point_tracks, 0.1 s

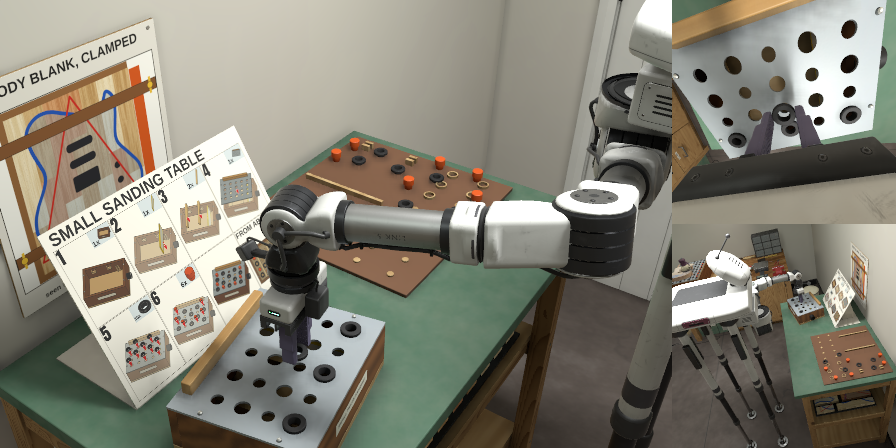R -56 174 1110, 0 82 57, 42 -52 74, 31. Base. Camera 1758, 0 -82 -57
0: (292.9, 279.5, 1.041)
1: (287.2, 356.5, 1.091)
2: (303.6, 333.8, 1.129)
base: (0.000, 0.000, 0.000)

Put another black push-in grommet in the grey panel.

0: (281.7, 299.1, 1.013)
1: (282.0, 369.8, 1.074)
2: (288.4, 360.3, 1.089)
